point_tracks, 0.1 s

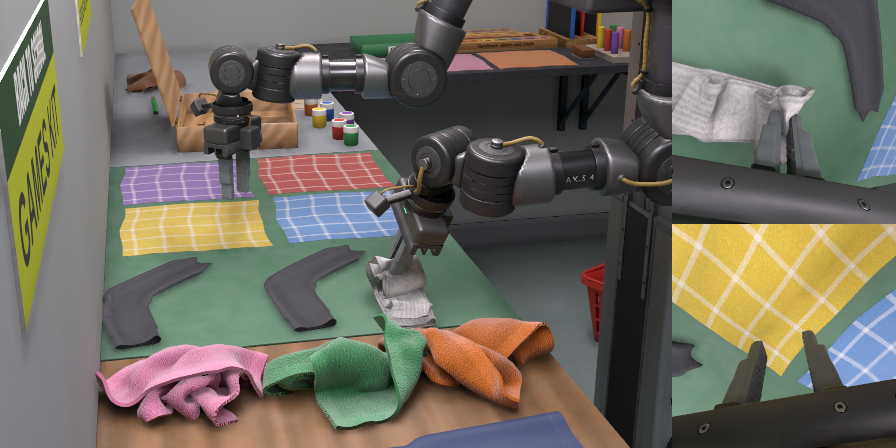R -174 -61 1793, 1 94 34, 48 -30 82, 36. L 89 57 1525, -29 71 64, -22 -70 68, 7. Base. Camera 1437, -1 -94 -34
0: (231.7, 120.1, 1.752)
1: (225.4, 192.1, 1.770)
2: (243.5, 183.2, 1.816)
10: (423.3, 202.8, 1.448)
11: (393.0, 255.3, 1.534)
12: (397.8, 268.7, 1.516)
base: (0.000, 0.000, 0.000)

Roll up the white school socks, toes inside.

10: (430.1, 209.5, 1.441)
11: (395.3, 258.4, 1.528)
12: (400.2, 271.2, 1.513)
base: (0.000, 0.000, -0.001)
